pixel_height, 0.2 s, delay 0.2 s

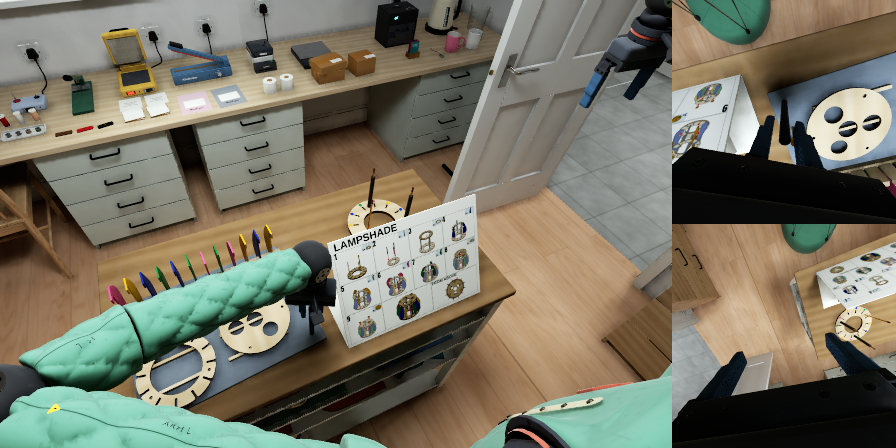R 599 435 746, 0 100 0, -95 0 -31, 110. L -31 850 446, 0 100 -1, -100 0 3, 27. Base. Camera 970, 2 76 65, 100 -3 0

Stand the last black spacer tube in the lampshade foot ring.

R608096535 L310311120501500500482 B500500500
